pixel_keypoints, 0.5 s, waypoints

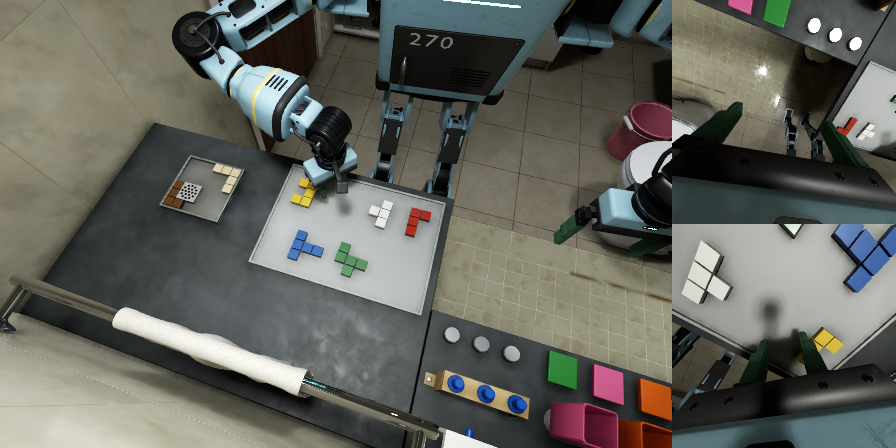R -10 -86 866, 2 45 90, -87 45 -21, 40. L 437 32 586, 3 44 90, -98 -18 12, 110. Base. Camera 803, -2 -44 -90

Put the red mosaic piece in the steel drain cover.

R581427477577455486569483473 L816475500719516500801538500 B500500500
